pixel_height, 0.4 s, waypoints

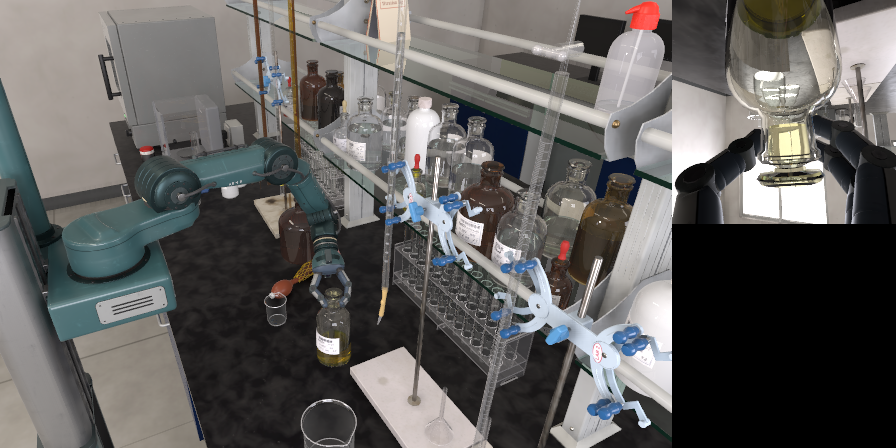R -16 750 927, 12 56 -82, 99 0 14, 27, tips 0 -19 121, 10 24 122, -10 20 123. Camera 917, -1 50 86, 100 1 0

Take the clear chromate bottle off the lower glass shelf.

R332302164503500501485t500531482i500470488m500474488
